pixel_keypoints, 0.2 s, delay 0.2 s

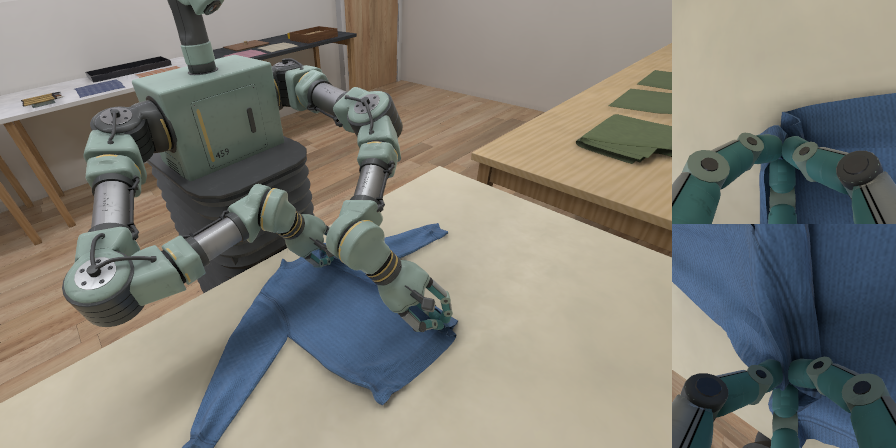R -14 66 865, 48 40 78, -82 52 24, 3, tips 0 -8 147, 9 6 147, -8 6 148. L 190 177 687, 67 64 38, -42 75 -51, 1, tips 0 7 147, 8 -5 147, -7 -6 147. Base. Camera 601, -8 -80 -59

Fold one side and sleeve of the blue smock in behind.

R465511500501532497485548504t500524484i472483477m529482475 L562586499597658489605624509t500475484i470518476m528517476
